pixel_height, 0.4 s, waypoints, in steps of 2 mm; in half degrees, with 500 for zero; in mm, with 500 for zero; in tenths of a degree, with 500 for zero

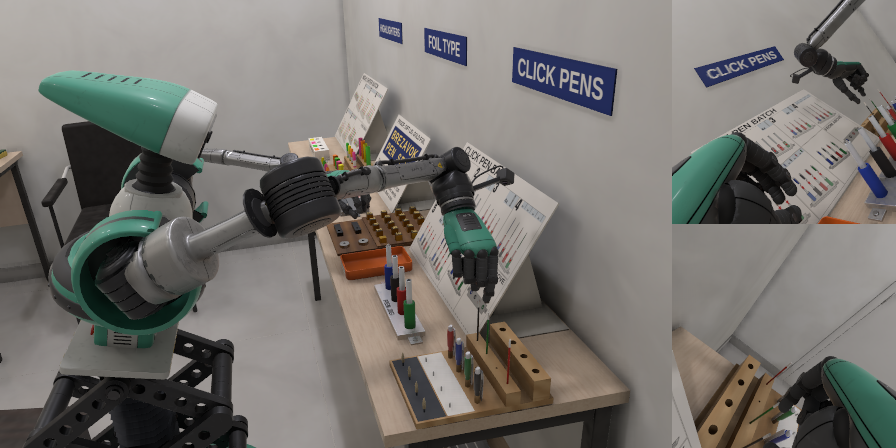R 206 504 841, 1 99 -11, 17 -11 -98, 19, tips 15 23 124, 15 70 126, 6 43 74, -10 40 66, -21 39 59. L 7 507 1245, 51 74 -44, -63 67 39, 8, tips 15 -35 125, 21 -58 125, 4 -59 126, -12 -59 122, -28 -61 110. Base. Camera 1446, -3 40 92, 100 8 0

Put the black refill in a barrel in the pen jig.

R478298462500500500491t500506500i500492500m500500499r500500500l500500500 L356209470t500500500i500501501m500500500r500500500l500500500 B500500500
